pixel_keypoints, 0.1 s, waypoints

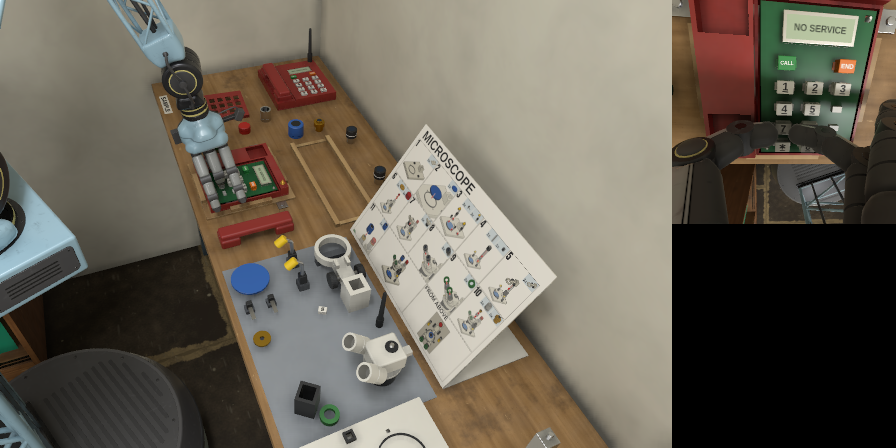R -284 -119 1329, 11 68 72, 39 64 -66, 10, tips 0 -19 158, 30 110 169, 0 15 160, -30 108 169. Base. Camera 933, 5 -69 -72

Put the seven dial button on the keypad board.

R367366500380418502383432499t500498500i500506495m500503500r500507496 B500500500
